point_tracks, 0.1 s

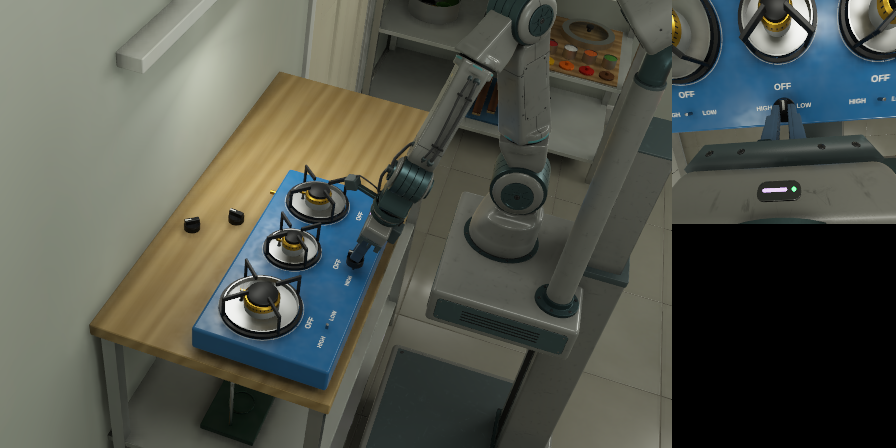R 45 57 1650, -40 62 68, 30 -61 74, 11. Base. Camera 1246, 11 -74 -66
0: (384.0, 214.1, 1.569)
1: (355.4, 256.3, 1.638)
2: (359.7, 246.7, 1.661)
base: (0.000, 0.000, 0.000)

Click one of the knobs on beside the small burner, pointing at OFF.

0: (384.0, 214.5, 1.569)
1: (356.0, 255.1, 1.643)
2: (358.9, 248.7, 1.658)
